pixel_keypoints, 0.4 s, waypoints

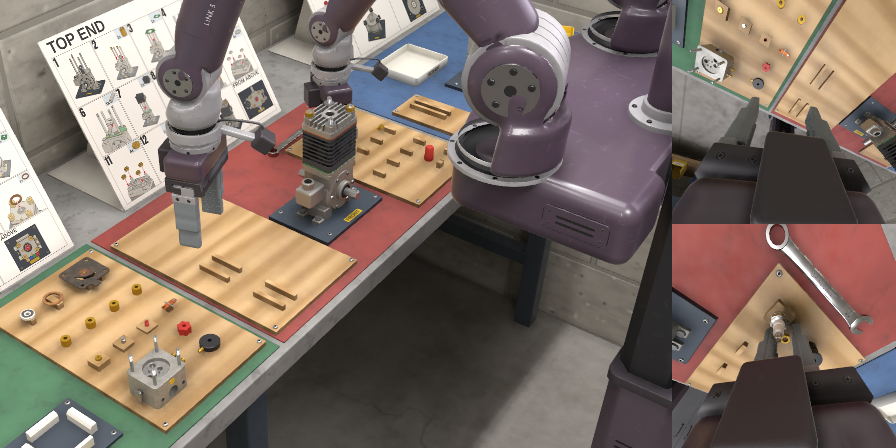R -11 -156 1699, -1 81 59, -32 -56 76, 25. L -179 -4 1239, -2 80 60, 26 -57 78, 68. Base. Camera 1771, 2 -80 -59

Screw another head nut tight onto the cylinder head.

R495286500495376506492368495 L360379500 B500500500
